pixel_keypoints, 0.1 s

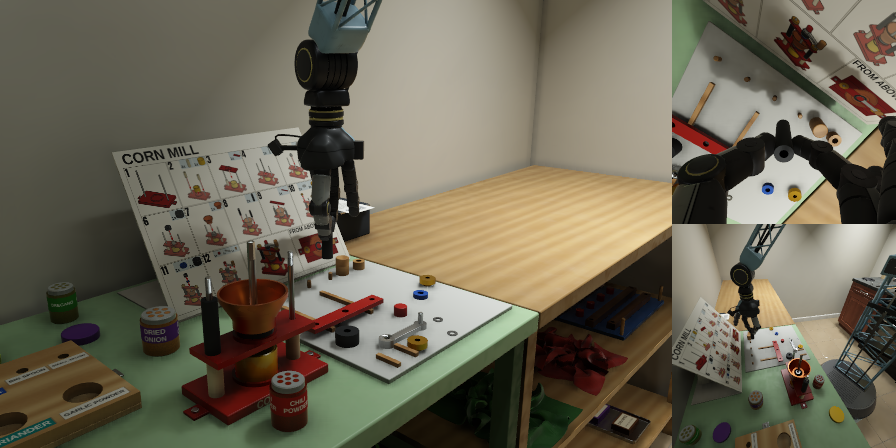R -16 1 1091, 0 96 28, 20 -28 94, 13, tips 0 -20 175, 30 106 171, 0 17 177, -30 107 170. Camera 431, -1 -96 -28

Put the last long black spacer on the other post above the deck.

R484385447484492453485487443t500512496i500494503m500481491r500496502
